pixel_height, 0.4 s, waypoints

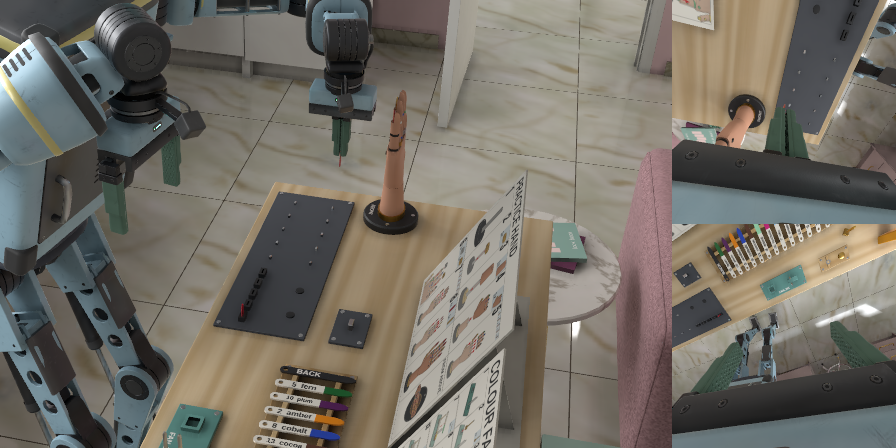R -212 671 1036, 0 100 0, -39 0 -92, 110. L 38 886 1553, 0 100 0, -98 0 21, 1. Base. Camera 1100, 2 56 83, 100 -3 0

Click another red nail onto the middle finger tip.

R145198430 L379093285500499500499 B500500500
